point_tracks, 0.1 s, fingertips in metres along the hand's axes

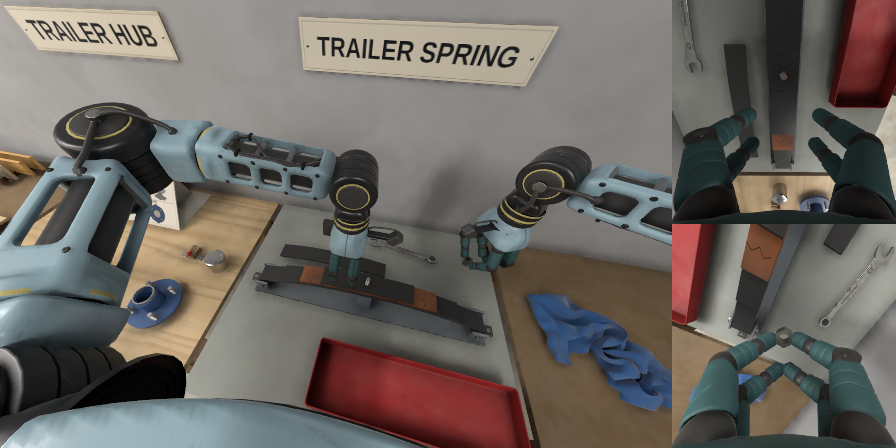R 308 73 489, -1 65 76, -23 -74 63, 12, tips 19 -14 130, 19 14 130, -19 5 128, -19 -7 128. L 24 84 482, -1 65 76, -23 74 -64, 57, tips 19 37 131, 19 -36 131, -19 -36 131, -19 37 131. Base. Camera 610, 0 -65 -76
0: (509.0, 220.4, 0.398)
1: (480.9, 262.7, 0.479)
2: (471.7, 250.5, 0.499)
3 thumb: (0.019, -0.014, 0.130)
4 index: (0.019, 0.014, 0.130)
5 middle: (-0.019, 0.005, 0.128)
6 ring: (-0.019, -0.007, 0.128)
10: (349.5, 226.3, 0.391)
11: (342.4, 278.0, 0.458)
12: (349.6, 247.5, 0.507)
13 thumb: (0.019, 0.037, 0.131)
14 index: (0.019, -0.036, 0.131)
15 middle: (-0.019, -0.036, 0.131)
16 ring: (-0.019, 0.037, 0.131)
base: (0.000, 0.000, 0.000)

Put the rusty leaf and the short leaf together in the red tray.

0: (532.2, 219.1, 0.400)
1: (498.1, 259.3, 0.485)
2: (493.2, 251.5, 0.497)
3 thumb: (0.019, -0.006, 0.127)
4 index: (0.019, 0.000, 0.124)
5 middle: (-0.019, 0.000, 0.125)
6 ring: (-0.019, -0.001, 0.125)
10: (371.0, 236.0, 0.397)
11: (361.4, 285.7, 0.463)
12: (366.9, 254.6, 0.513)
14 index: (0.019, -0.037, 0.131)
15 middle: (-0.019, -0.037, 0.131)
